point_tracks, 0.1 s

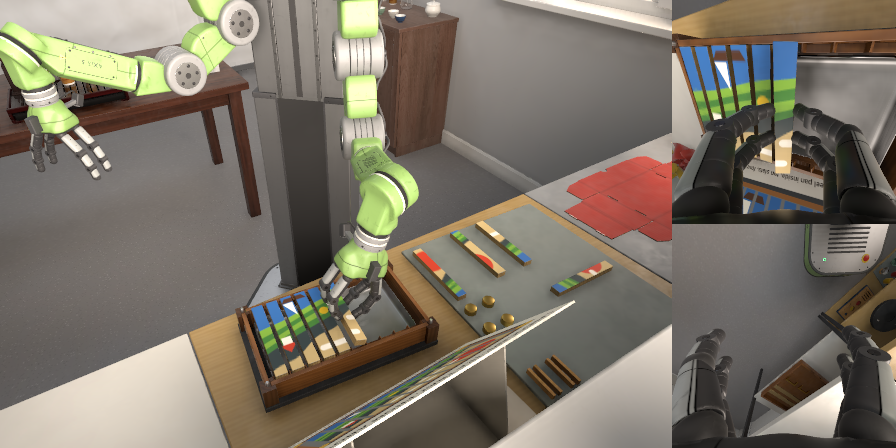R -581 -128 989, 3 79 61, 96 14 -24, 126, tips 18 -74 147, 18 74 147, -18 74 147, -18 -74 147. L 15 156 846, -28 83 49, 88 2 48, 17, tips 19 16 146, 18 -17 146, -18 -17 146, -18 17 146. Base. Camera 721, -3 -79 -61
0: (49.2, 114.4, 0.915)
1: (45.7, 161.6, 1.006)
2: (99.9, 169.1, 0.971)
3: (0.018, -0.074, 0.147)
4: (0.018, 0.074, 0.147)
5: (-0.018, 0.074, 0.147)
6: (-0.018, -0.074, 0.147)
10: (362.5, 255.2, 0.788)
11: (351.3, 304.6, 0.855)
12: (334.1, 306.0, 0.837)
13: (0.019, 0.016, 0.146)
14: (0.018, -0.017, 0.146)
15: (-0.018, -0.017, 0.146)
16: (-0.018, 0.017, 0.146)
base: (0.000, 0.000, 0.000)

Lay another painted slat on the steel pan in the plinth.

0: (49.3, 114.3, 0.915)
1: (45.8, 161.5, 1.006)
2: (99.9, 169.0, 0.971)
10: (362.4, 257.5, 0.792)
11: (347.8, 307.0, 0.855)
12: (337.6, 307.8, 0.845)
13: (0.019, 0.009, 0.144)
14: (0.018, -0.008, 0.143)
15: (-0.018, -0.006, 0.142)
16: (-0.018, 0.006, 0.142)
